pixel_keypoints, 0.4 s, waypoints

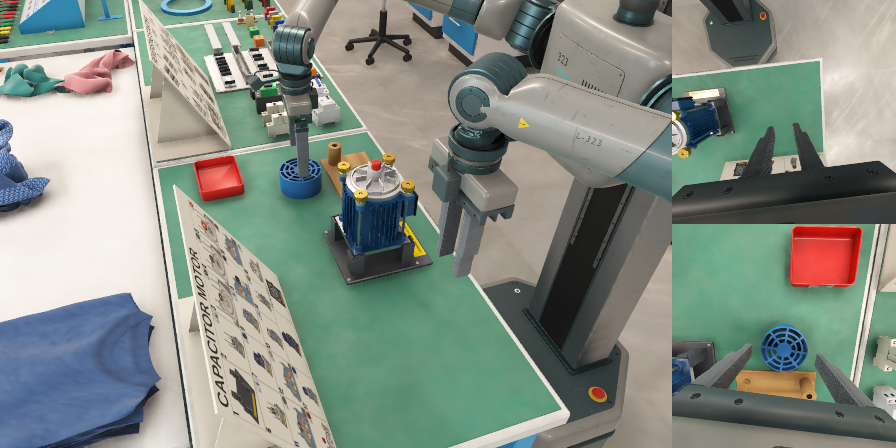R -84 -156 1259, 0 75 66, -19 -65 74, 116. L 167 48 785, -1 75 66, 35 62 -70, 34. Base. Camera 1621, 0 -75 -66

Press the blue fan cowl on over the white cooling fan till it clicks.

R460335508467430508458380507 L630449500 B500499500
